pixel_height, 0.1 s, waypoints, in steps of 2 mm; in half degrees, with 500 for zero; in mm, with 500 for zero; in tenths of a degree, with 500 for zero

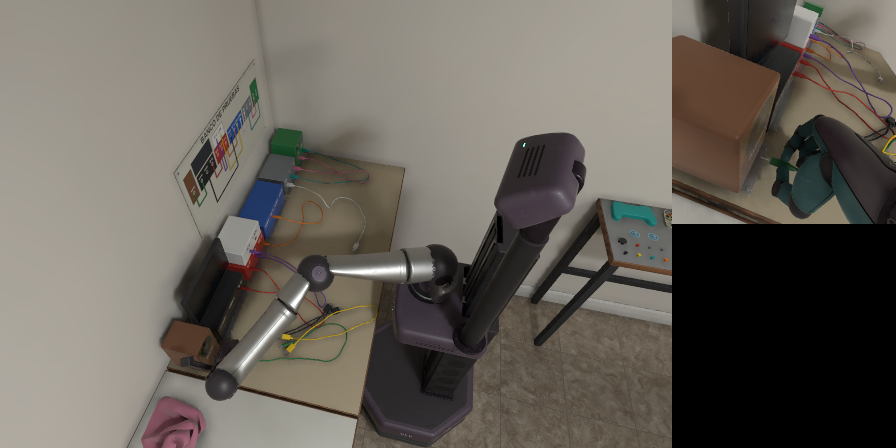R -334 1187 445, -34 94 9, 25 0 97, 0, tips 18 35 107, 19 55 109, 7 44 64, -10 43 58, -21 41 52. Base. Camera 1220, 0 78 63, 100 0 0

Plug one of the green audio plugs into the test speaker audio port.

R220356016500501499501t500504499i501496497m500501499r500500500l500500500 B500500500
